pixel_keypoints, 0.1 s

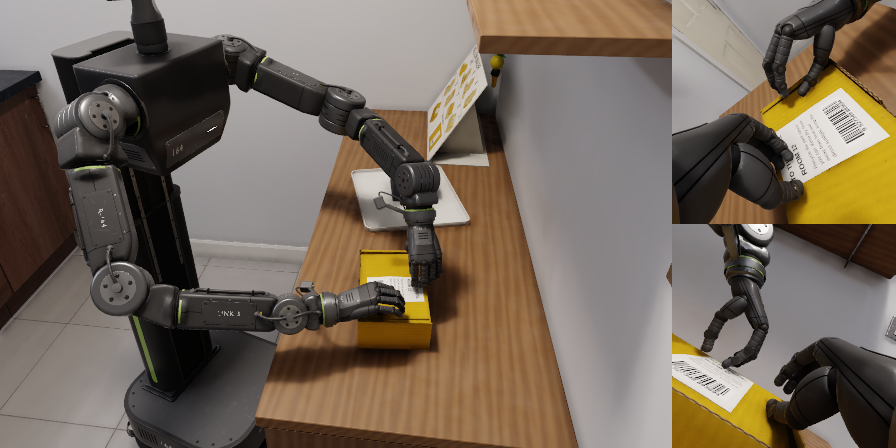R 108 159 1030, 76 37 53, 62 -63 -46, 15, tips 14 27 104, 18 55 105, 3 56 105, -10 56 102, -23 57 92. L 162 108 1106, 1 75 66, -10 -66 75, 21, tips 13 -23 104, 18 -57 106, 3 -56 106, -10 -56 102, -23 -58 91. Base. Camera 801, -2 -83 -56

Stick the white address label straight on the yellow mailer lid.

R509594502548631503563613500t498492502i500500500m500500500r500500500l501500500 L578518504571566509576595501t500500501i501487502m499491503l500500500 B500500500
